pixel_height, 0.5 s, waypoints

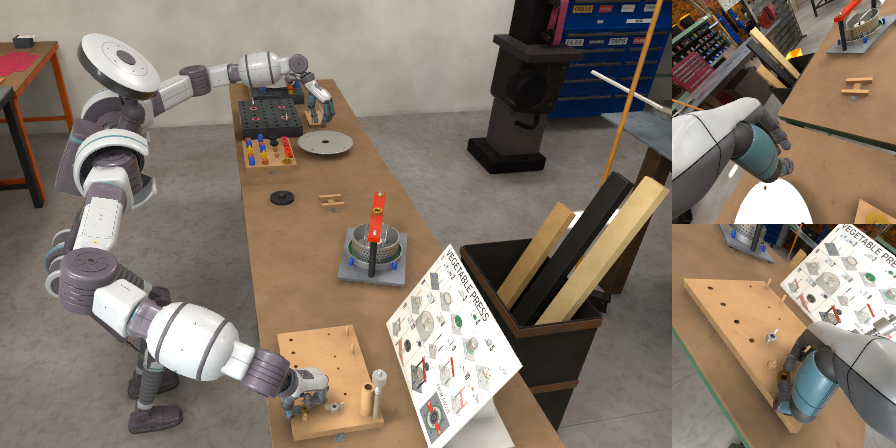R -45 1105 874, -1 100 0, 81 1 59, 9, tips 24 36 134, 27 76 135, 9 54 85. L -47 914 2261, 0 100 1, -89 0 45, 16, tips 21 -40 153, 30 -76 155, 6 -76 155. Base. Camera 1107, 1 54 84, 100 -3 0

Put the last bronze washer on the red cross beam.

R309393033500502500491t501511496i502490496m500501496 L319119193t500500500i500500500m500499499 B500500500
